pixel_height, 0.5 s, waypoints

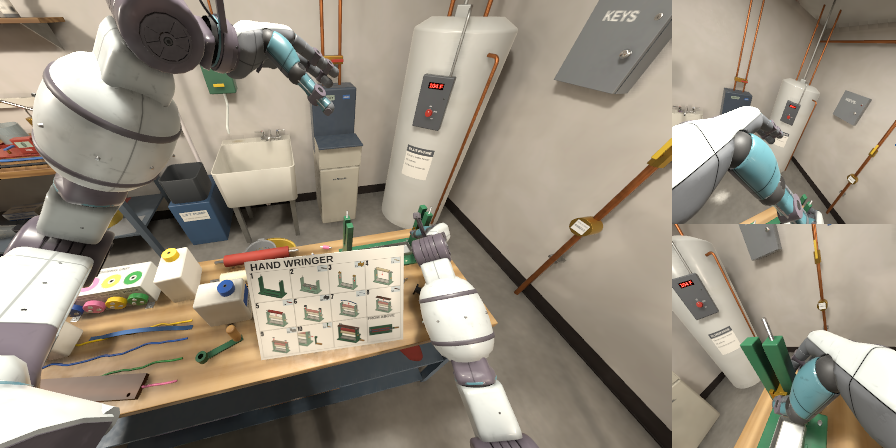R 316 606 593, -22 68 70, 96 0 29, 14, tips 22 35 153, 24 83 155, 9 56 79. L -17 105 482, 80 59 6, -3 15 -99, 119, tips 21 14 152, 30 -130 154, 6 -130 154. Base. Camera 727, 0 69 72, 100 0 0

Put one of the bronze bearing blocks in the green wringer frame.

R418231118500500500486t503520494i502479493m500500500 L326087622 B500500500
